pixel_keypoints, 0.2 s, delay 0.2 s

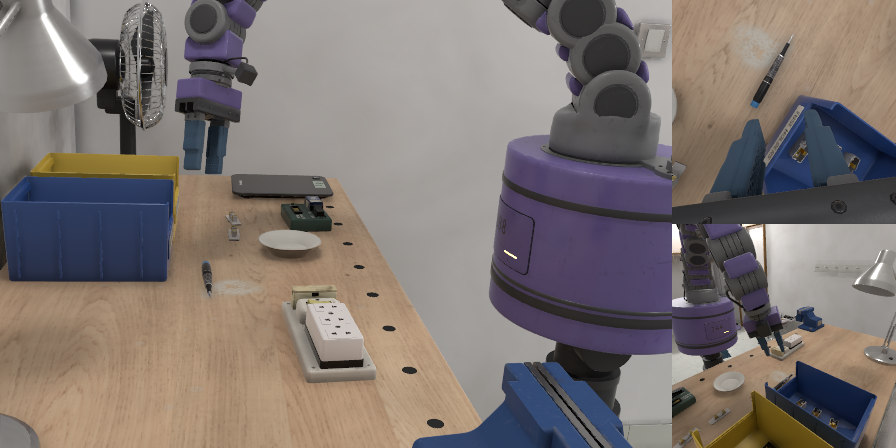R -203 -92 1173, -8 100 -5, -56 -9 -83, 36. Base. Camera 443, 6 -95 -29

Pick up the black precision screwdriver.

R362341511379454485343451510 B500500500
